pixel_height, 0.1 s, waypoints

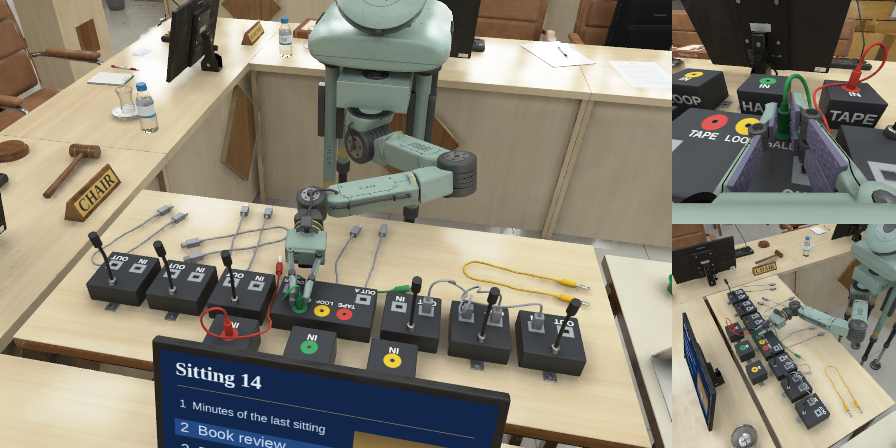R -60 752 783, -6 17 -98, -100 -3 6, 13. Base. Camera 827, 1 60 80, 100 -1 0

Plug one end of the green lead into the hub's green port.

R299292077500500500487 B500499500
